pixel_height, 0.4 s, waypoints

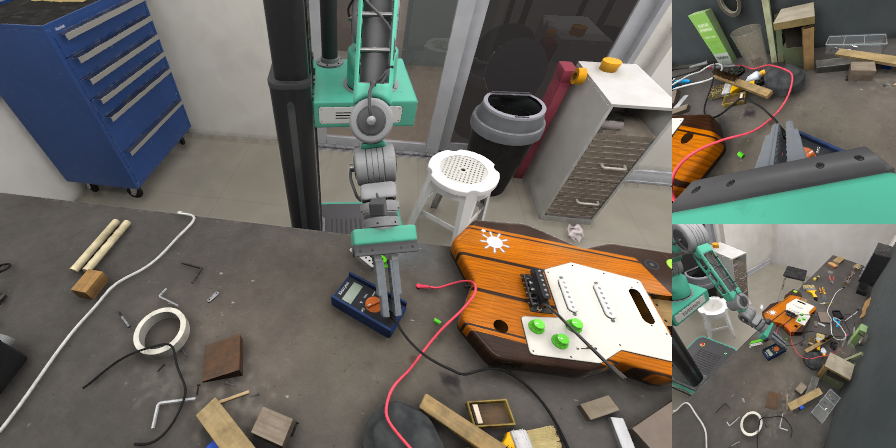R 91 539 292, 9 59 -80, -99 0 -11, 9. Camera 601, -1 74 68, 100 1 0

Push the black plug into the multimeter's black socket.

R389311053500500500491
